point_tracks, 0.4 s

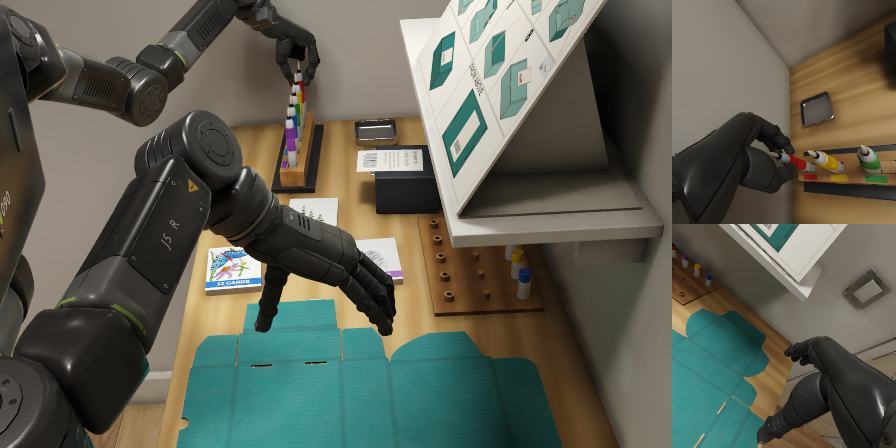R -14 92 869, 5 84 54, 99 -9 5, 96, tips 15 -12 123, 21 106 124, 4 106 125, -13 107 122, -28 104 102. L -74 -286 1711, 4 84 55, -92 25 -31, 9, tips 15 -36 124, 24 -60 125, 5 -59 125, -10 -42 56, -22 -42 51. Base. Camera 807, -5 -84 -54
0: (313.3, 213.2, 0.804)
1: (263.3, 320.3, 0.866)
2: (378.6, 308.9, 0.872)
3: (0.015, -0.012, 0.123)
4: (0.021, 0.106, 0.124)
5: (0.004, 0.106, 0.125)
6: (-0.013, 0.107, 0.122)
7: (-0.028, 0.104, 0.102)
10: (293.2, 19.2, 1.645)
11: (290.5, 79.4, 1.706)
12: (304.0, 76.6, 1.715)
13: (0.015, -0.036, 0.124)
14: (0.024, -0.060, 0.125)
15: (0.005, -0.059, 0.125)
16: (-0.010, -0.042, 0.056)
17: (-0.022, -0.042, 0.051)
base: (0.000, 0.000, 0.000)

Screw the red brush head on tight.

0: (313.8, 213.7, 0.804)
1: (263.6, 320.6, 0.866)
2: (378.9, 309.3, 0.872)
10: (293.1, 19.2, 1.645)
11: (288.9, 79.5, 1.706)
12: (305.6, 76.7, 1.714)
13: (0.015, -0.033, 0.124)
14: (0.024, -0.062, 0.126)
15: (0.005, -0.062, 0.125)
16: (-0.010, -0.041, 0.056)
17: (-0.021, -0.042, 0.051)
